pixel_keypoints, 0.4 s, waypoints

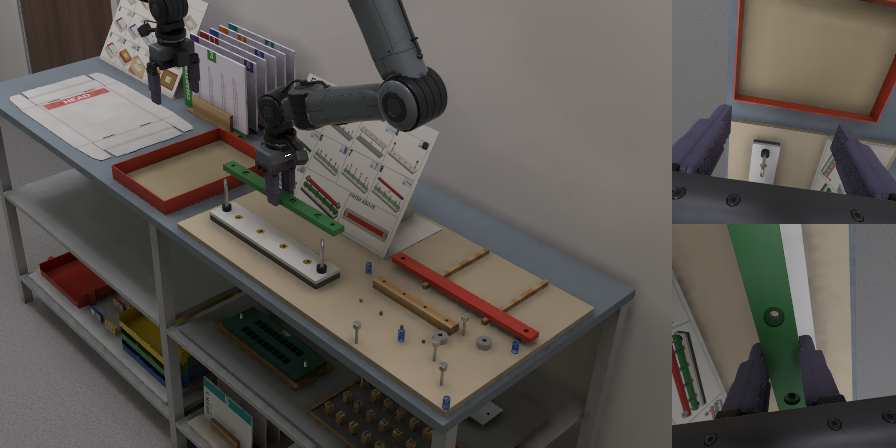R -118 -60 1958, -2 85 53, -74 34 -58, 30. L -375 -308 2145, -2 85 53, 74 -34 57, 94. Base. Camera 1145, 2 -85 -53

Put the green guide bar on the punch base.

R434391511439462507431466516 L336230500360293500319312500 B500500500
